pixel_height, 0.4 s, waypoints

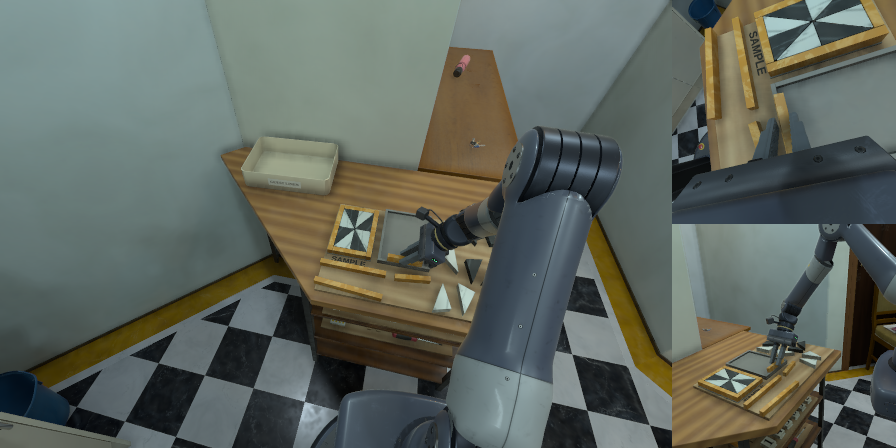R 192 699 483, -56 82 13, 23 0 97, 18. Base. Camera 750, 0 76 65, 100 0 0

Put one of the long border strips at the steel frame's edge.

R396252078499500500507 B500500500
